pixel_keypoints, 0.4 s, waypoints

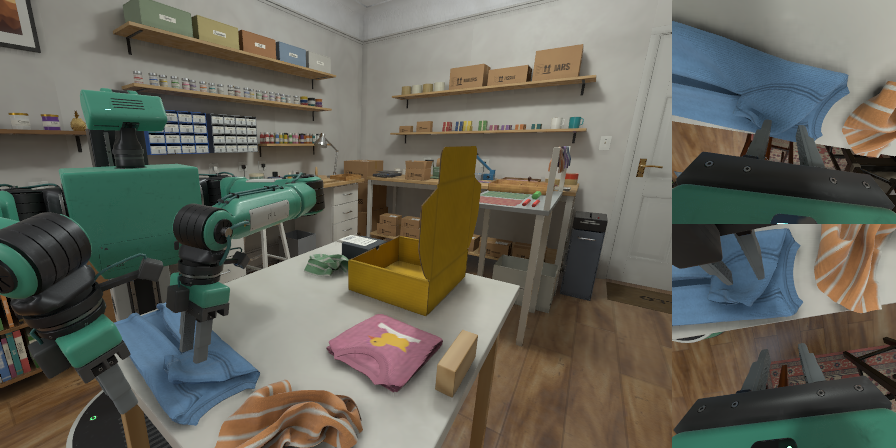R -286 220 414, 14 91 40, 79 15 -60, 40. L -241 211 534, -13 99 10, 78 16 -60, 36. Base. Camera 401, 0 -97 -25

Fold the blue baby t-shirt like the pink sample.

R323630656343712633363738645 L421581557425687554405668556 B500500500
